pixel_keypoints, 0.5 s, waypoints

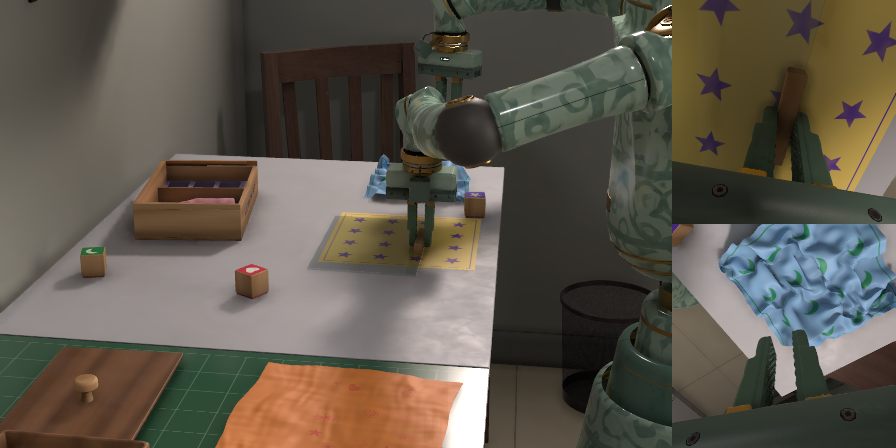R 212 -210 2110, 0 94 33, -87 -16 46, 16. L 139 23 1835, 0 94 35, 98 6 -16, 13. Base. Camera 650, 0 -94 -33

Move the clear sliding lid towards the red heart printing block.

R613239500 L582406451587516452574515451 B500500500
